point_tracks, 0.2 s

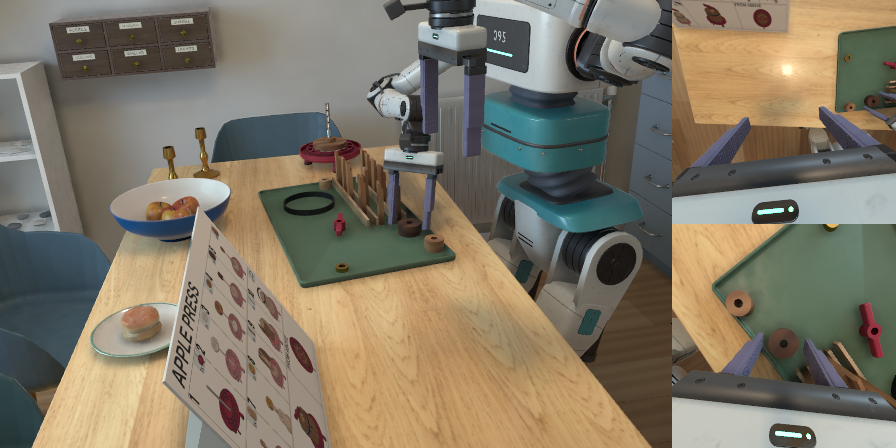R 170 -6 1509, -4 97 23, -86 -15 48, 74. L 176 -136 1000, 6 92 40, -30 -36 88, 128. Base. Camera 640, -6 -92 -40
0: (411.9, 169.3, 1.482)
1: (427.2, 223.5, 1.486)
2: (389.9, 217.5, 1.532)
10: (449.6, 55.9, 0.952)
11: (428.3, 124.1, 1.065)
12: (472.4, 147.5, 0.935)
base: (0.000, 0.000, 0.000)

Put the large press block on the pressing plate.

0: (411.9, 171.7, 1.485)
1: (427.4, 225.7, 1.489)
2: (390.0, 219.8, 1.534)
